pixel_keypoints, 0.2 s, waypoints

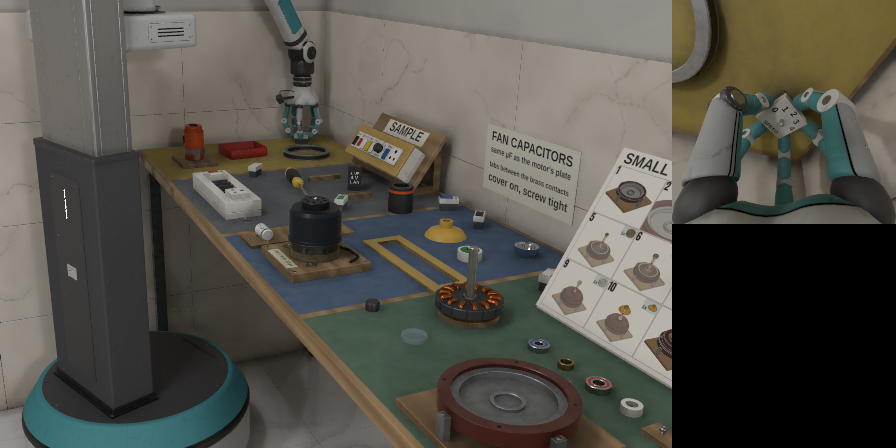R -108 -292 2427, -2 95 32, 10 -32 94, 49, tips 0 -33 147, 29 -9 147, 19 26 148, -19 26 147, -30 -10 147. Base. Camera 544, 2 -95 -32

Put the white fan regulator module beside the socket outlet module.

R466306500464365503467360497t500509496i492503496m493490495r505492496l509503496
